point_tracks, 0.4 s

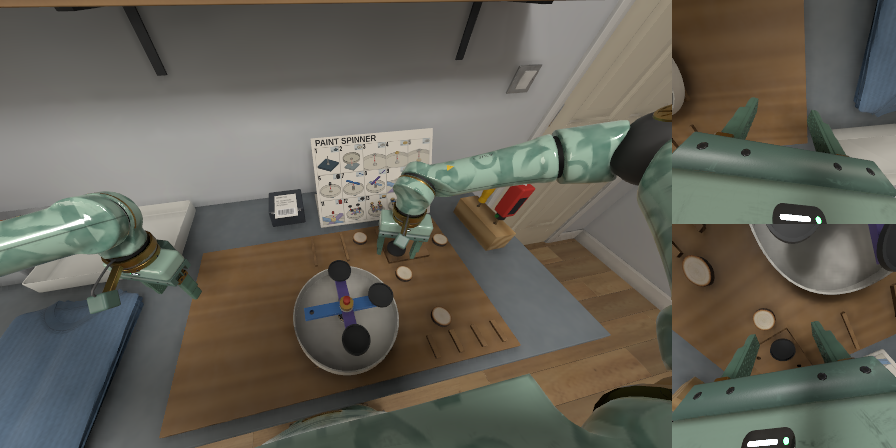R 156 71 583, -1 70 72, -99 -11 9, 74. L -331 137 467, 0 68 74, -99 -11 10, 70. Base. Head -12 47. Camera 603, 0 -68 -73
0: (405.7, 217.0, 0.498)
1: (413.2, 252.3, 0.579)
2: (376.7, 247.9, 0.588)
10: (139.1, 256.1, 0.379)
11: (156.9, 285.8, 0.472)
12: (196.3, 291.8, 0.462)
base: (0.000, 0.000, 0.000)
head: (-0.204, 0.822)

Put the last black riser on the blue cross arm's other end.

0: (408.1, 211.3, 0.570)
1: (414.7, 242.9, 0.652)
2: (382.2, 239.3, 0.661)
10: (139.3, 256.0, 0.379)
11: (157.0, 285.8, 0.472)
12: (196.3, 291.7, 0.463)
